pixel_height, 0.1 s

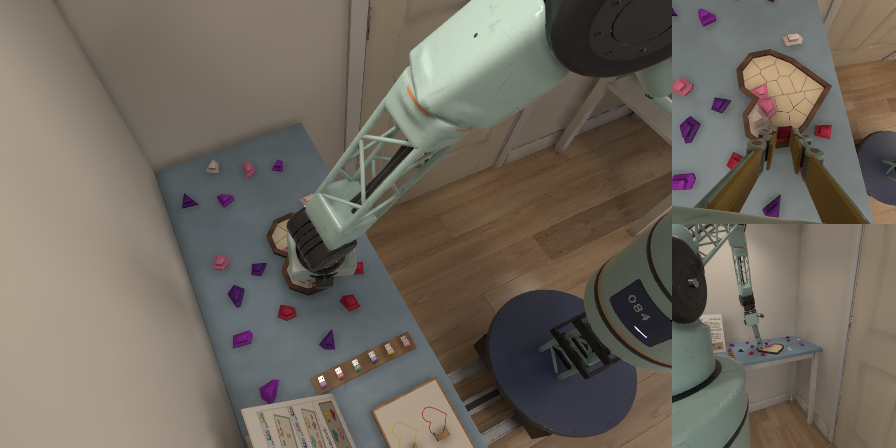R -28 930 408, -3 97 24, 99 0 12, 25. Base. Camera 986, 1 87 50, 100 -1 0

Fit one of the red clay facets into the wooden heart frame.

R320273046500500500496 B500500500
